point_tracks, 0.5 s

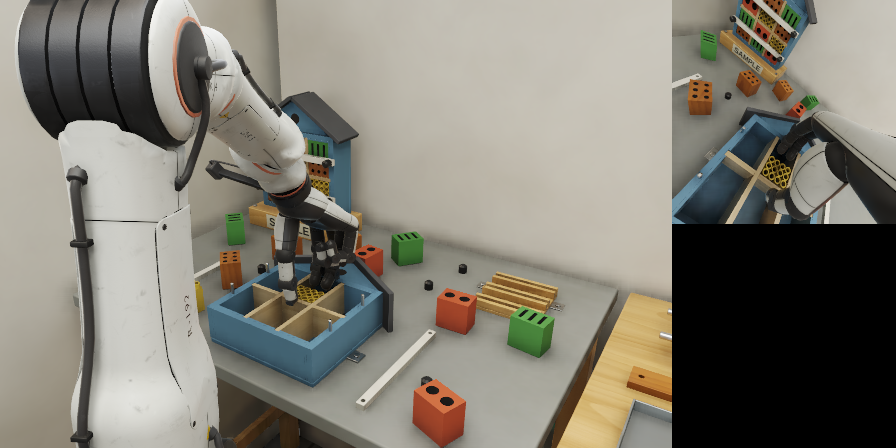R -50 103 983, -4 96 29, 54 -22 81, 64, tips 21 24 177, 34 109 178, 9 109 178, -14 56 92, -31 56 83. Base. Camera 1384, -2 -92 -39
0: (307.6, 215.8, 0.948)
1: (291.0, 291.5, 0.949)
2: (319.7, 276.3, 1.017)
3: (0.021, 0.024, 0.177)
4: (0.034, 0.109, 0.178)
5: (0.009, 0.109, 0.178)
6: (-0.014, 0.056, 0.092)
7: (-0.031, 0.056, 0.083)
base: (0.000, 0.000, 0.000)

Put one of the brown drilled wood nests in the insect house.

0: (302.7, 191.5, 0.971)
1: (285.9, 265.2, 0.975)
2: (315.9, 251.4, 1.041)
3: (0.021, 0.023, 0.177)
6: (-0.014, 0.057, 0.093)
7: (-0.030, 0.056, 0.084)
